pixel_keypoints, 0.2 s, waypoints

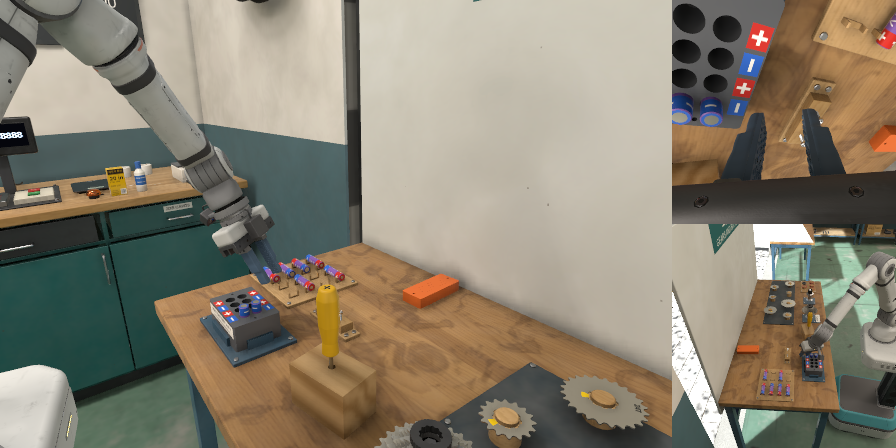R -130 94 807, 45 86 25, 47 -46 75, 28. Camera 446, -3 -95 -31

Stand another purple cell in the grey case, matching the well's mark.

R454484549458562602475543584
